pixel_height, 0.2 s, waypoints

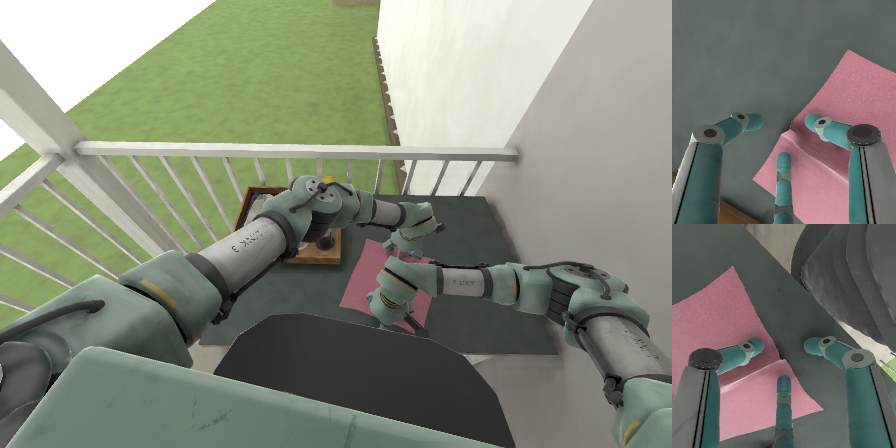R 128 687 219, 1 100 -1, -98 1 -17, 54, tips 0 -35 147, 30 18 147, -30 17 147. L 214 681 450, 11 94 32, 65 17 -74, 55, tips 0 36 147, 31 -18 147, -31 -18 147. Base. Head 12 52. Camera 708, 0 79 62, 100 0 0

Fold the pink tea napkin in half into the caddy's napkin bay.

R383319017498501502501t500500500i500500500m500500500 L401244024499499498501t500500500i500500500m500500500 B500500500 E501500
